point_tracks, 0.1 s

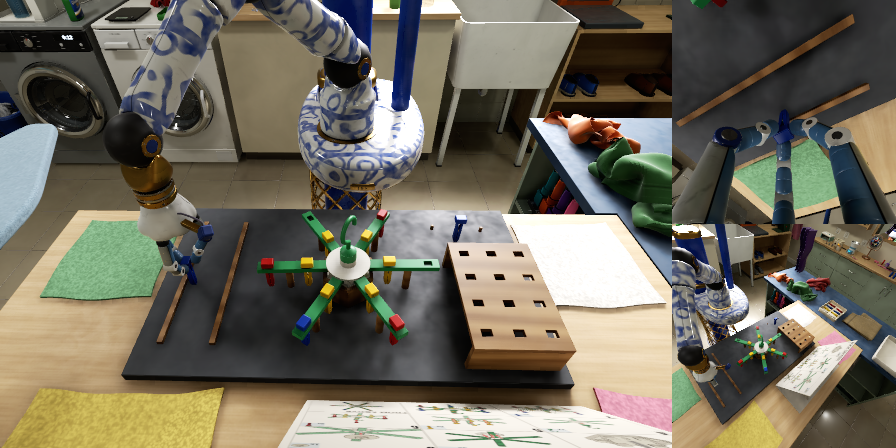R -276 67 701, 1 73 69, -87 35 -35, 16, tips 0 -16 147, 14 8 146, -14 8 146. Base. Camera 614, -1 -73 -69
0: (163.4, 210.3, 0.619)
1: (194.3, 255.7, 0.708)
2: (174.5, 263.2, 0.695)
3: (0.000, -0.016, 0.147)
4: (0.014, 0.008, 0.146)
5: (-0.014, 0.008, 0.146)
base: (0.000, 0.000, 0.000)

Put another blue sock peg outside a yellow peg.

0: (175.2, 202.9, 0.620)
1: (200.7, 250.4, 0.707)
2: (189.1, 255.2, 0.698)
3: (0.000, -0.010, 0.144)
4: (0.007, 0.003, 0.143)
5: (-0.007, 0.004, 0.142)
